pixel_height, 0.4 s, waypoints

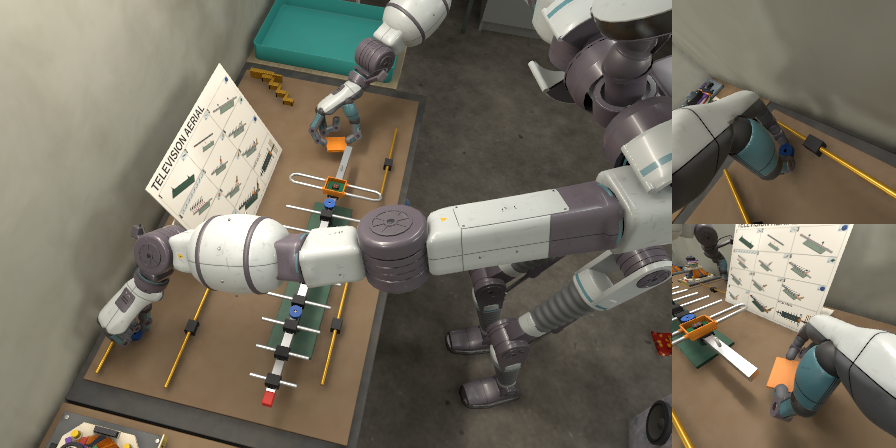R 49 1065 1062, 8 85 -52, -99 0 -15, 29, tips 23 23 137, 24 92 138, 9 54 81. L -383 1090 502, -1 100 0, 68 0 73, 10, tips 22 -36 153, 24 -77 155, 9 -56 78. Base. Camera 1119, 4 80 59, 100 -5 0

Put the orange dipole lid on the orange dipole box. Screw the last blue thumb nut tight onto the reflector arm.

R326133089501506500485t501511498i501490498m500501498 L133332029500500500490t502488497i502510497m500500500 B500500500
